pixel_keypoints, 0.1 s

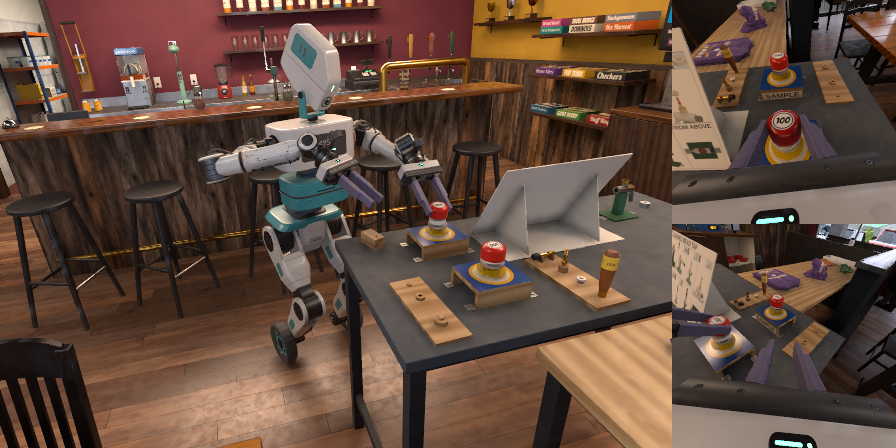R 105 -67 1142, 71 64 -29, -61 36 -71, 34. L 310 -46 1239, 30 84 -45, -94 18 -29, 58. Base. Camera 618, -6 -91 -41

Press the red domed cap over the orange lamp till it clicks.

R506424500 L585431502591480503610475500 B500500500
